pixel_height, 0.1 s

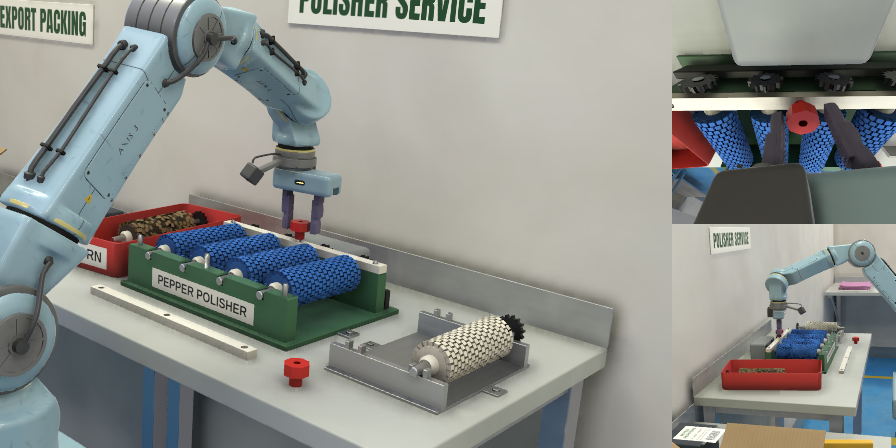R -50 301 1331, 0 100 1, 87 1 -49, 40. Camera 404, 2 22 98, 100 -7 0

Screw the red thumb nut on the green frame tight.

R288221103499447499500
